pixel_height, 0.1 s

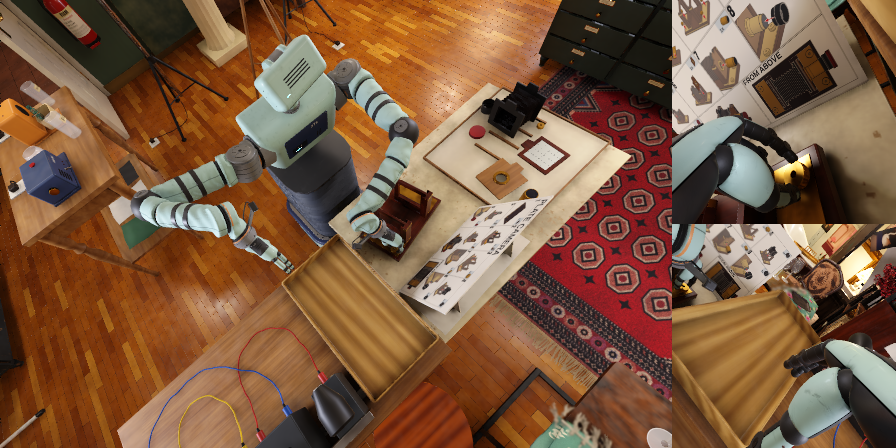R -329 783 263, 0 100 0, 77 0 -64, 81, tips 13 -10 103, 18 89 104, 3 90 105. L -1 992 345, 0 100 0, -95 0 31, 7, tips 5 -27 104, 21 -56 105, 6 -37 59. Base. Camera 1037, -18 89 41, 98 20 0

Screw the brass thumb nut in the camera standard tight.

R278258254500500500500 L392247044500500500493t500488498i500512497m500500499 B500500500
